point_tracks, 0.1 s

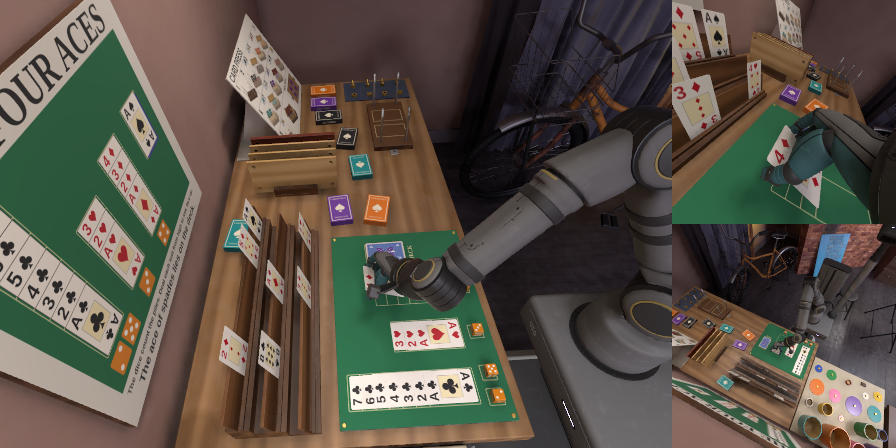R 67 120 722, -37 61 70, -5 -77 64, 28, tips 13 11 105, 13 68 106, 5 37 58. Base. Camera 1524, -4 -64 -77
0: (396.4, 248.9, 0.638)
1: (369.0, 292.2, 0.707)
2: (366.4, 271.5, 0.738)
3: (0.013, 0.011, 0.105)
4: (0.013, 0.068, 0.106)
5: (0.005, 0.037, 0.058)
base: (0.000, 0.000, 0.000)

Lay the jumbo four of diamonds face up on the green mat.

0: (404.3, 254.5, 0.665)
1: (381.8, 293.1, 0.742)
2: (379.7, 279.0, 0.764)
3: (0.013, 0.014, 0.105)
4: (0.013, 0.065, 0.106)
